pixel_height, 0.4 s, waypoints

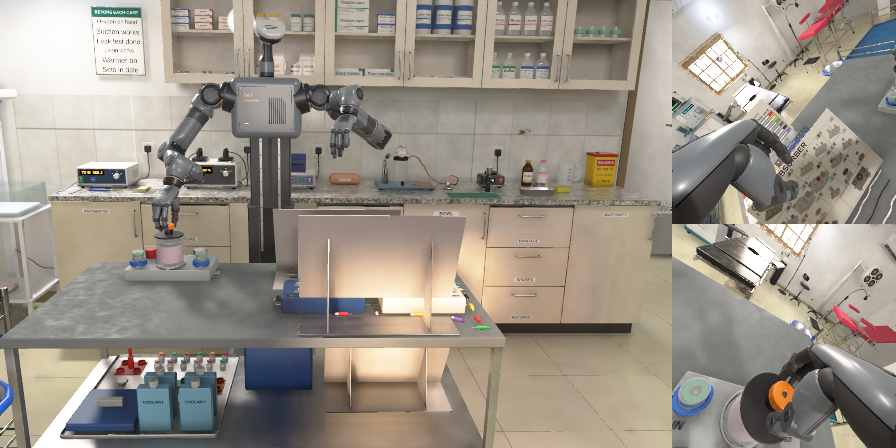R -569 473 1874, 0 100 1, -30 0 -95, 44, tips 17 17 123, 26 77 124, 6 77 125, -13 40 66. L 12 224 1943, 0 100 -1, 27 1 96, 12, tips 17 -27 123, 25 -66 125, 6 -44 75, -13 -40 67. Base. Camera 656, 0 24 97, 100 -2 0

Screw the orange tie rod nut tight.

R168224183500411499498t500502500i500498500m500498500r500500501 L337152432500500500501t500500500i500500500m500500500r500500499 B500500500
